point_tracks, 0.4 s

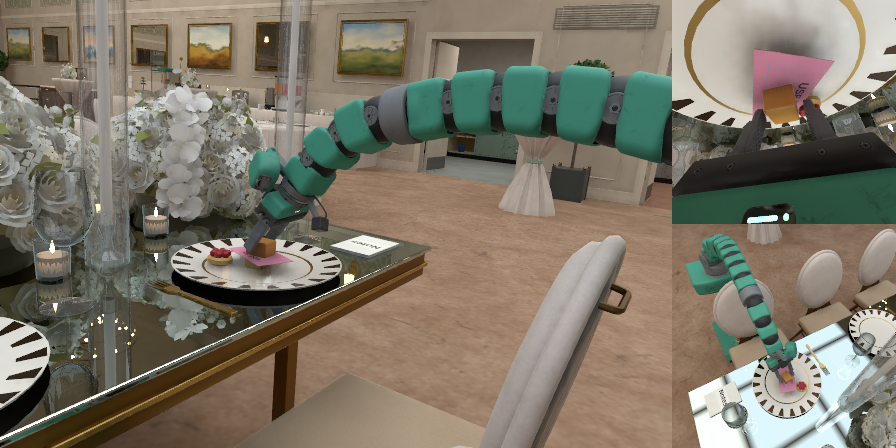R -148 34 1035, -56 70 45, -48 17 -86, 53. Camera 334, 7 -97 -23
0: (291.7, 196.1, 0.981)
1: (270.5, 236.7, 1.066)
2: (248.1, 243.9, 1.003)

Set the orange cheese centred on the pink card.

0: (296.9, 189.8, 0.974)
1: (275.1, 231.1, 1.059)
2: (252.9, 238.0, 0.996)
